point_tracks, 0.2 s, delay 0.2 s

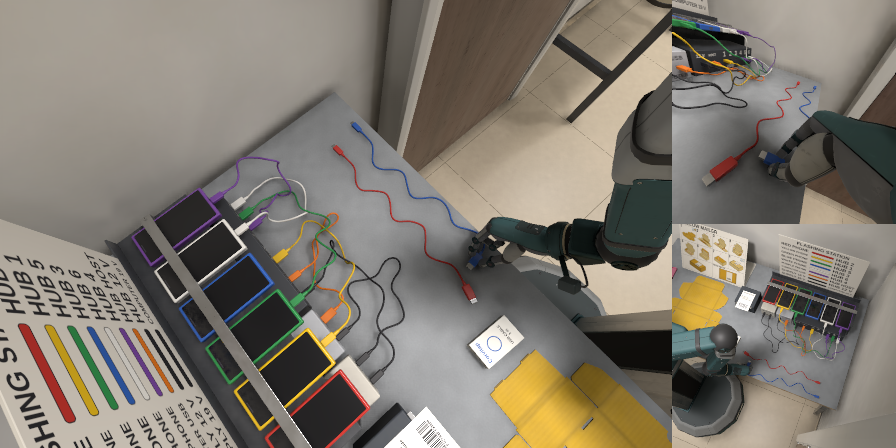R 287 66 705, -30 55 78, -63 -73 26, 3, tips 16 34 125, 16 60 126, 6 44 65. Base. Camera 719, -5 -31 -95
0: (521.4, 223.0, 0.611)
1: (482.7, 260.0, 0.702)
2: (474.2, 251.4, 0.708)
3: (0.016, 0.034, 0.125)
4: (0.016, 0.060, 0.126)
5: (0.006, 0.044, 0.065)
base: (0.000, 0.000, 0.000)

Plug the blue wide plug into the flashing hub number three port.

0: (533.9, 224.4, 0.643)
1: (479.3, 258.6, 0.709)
2: (474.0, 249.8, 0.715)
3: (0.016, 0.043, 0.123)
4: (0.017, 0.051, 0.124)
